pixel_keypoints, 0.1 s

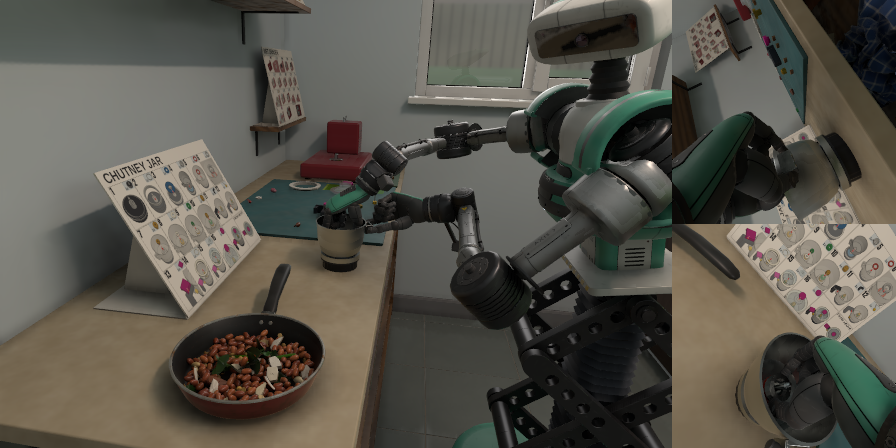R 10 39 1084, -2 92 38, -100 -2 -2, 18, tips 15 24 124, 15 69 125, 6 45 62, -10 43 56, -22 42 51. L 80 8 1092, -93 34 -15, 26 31 -91, 12, tips 15 -28 124, 15 -65 125, 7 -45 63, -10 -42 56, -22 -41 51. Base. Camera 1244, 3 -95 -32

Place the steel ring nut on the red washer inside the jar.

R503451501508524497498522506t501518495i503482495m500499501r500499500l501499501 L578478500534506505531501495t504465485i507534484m500500500r500500500l500500500
